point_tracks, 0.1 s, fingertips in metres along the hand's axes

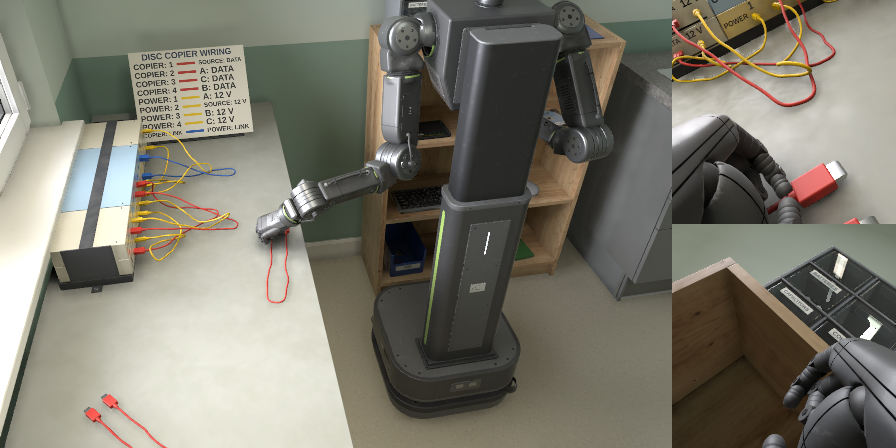R 417 -413 1908, -43 -8 90, -46 -84 -30, 13, tips 14 21 90, 14 57 91, 6 37 62, -9 34 55, -18 32 51. L -169 31 1557, -4 53 84, 100 -5 8, 0, tips 15 -30 90, 16 -43 91, 6 -37 59, -8 -34 53, -18 -33 48. Base. Camera 1783, 1 -79 -62
0: (490.4, 89.1, 1.800)
1: (467.5, 98.2, 1.913)
2: (463.4, 88.9, 1.903)
3 thumb: (0.014, 0.021, 0.090)
4 index: (0.014, 0.057, 0.091)
5 middle: (0.006, 0.037, 0.062)
6 ring: (-0.009, 0.034, 0.055)
7 little: (-0.018, 0.032, 0.051)
10: (267.3, 209.4, 1.456)
11: (273.9, 234.7, 1.558)
12: (266.2, 235.1, 1.557)
13 thumb: (0.015, -0.030, 0.090)
14 index: (0.016, -0.043, 0.091)
15 middle: (0.006, -0.037, 0.059)
16 ring: (-0.008, -0.034, 0.053)
17 little: (-0.018, -0.033, 0.048)
base: (0.000, 0.000, 0.000)

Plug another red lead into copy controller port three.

0: (490.3, 89.1, 1.800)
1: (467.5, 98.2, 1.913)
2: (463.3, 88.8, 1.903)
4 index: (0.014, 0.057, 0.092)
10: (267.2, 205.0, 1.448)
11: (273.8, 230.7, 1.550)
12: (266.1, 231.1, 1.549)
13 thumb: (0.016, -0.038, 0.086)
14 index: (0.018, -0.035, 0.086)
15 middle: (0.006, -0.037, 0.057)
16 ring: (-0.008, -0.034, 0.051)
17 little: (-0.017, -0.034, 0.046)
